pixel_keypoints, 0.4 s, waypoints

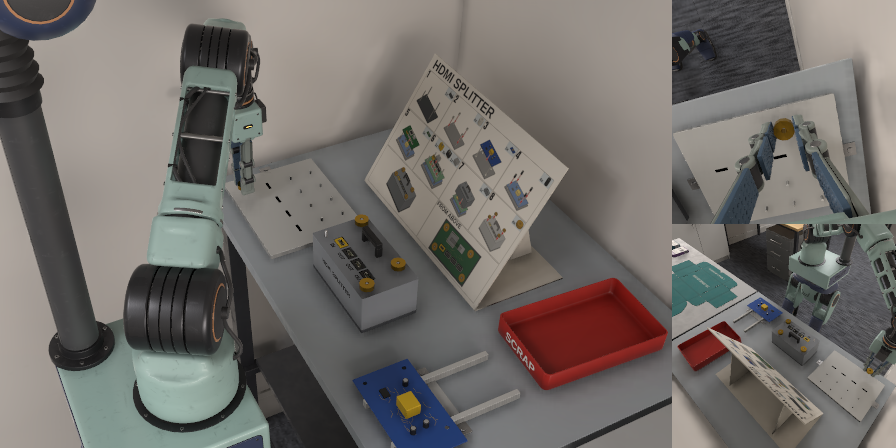R -182 -88 1747, 0 77 64, -45 -57 68, 25. Base. Camera 1970, 0 -77 -64

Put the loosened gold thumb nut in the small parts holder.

R405378512413460514405444511 B500500500
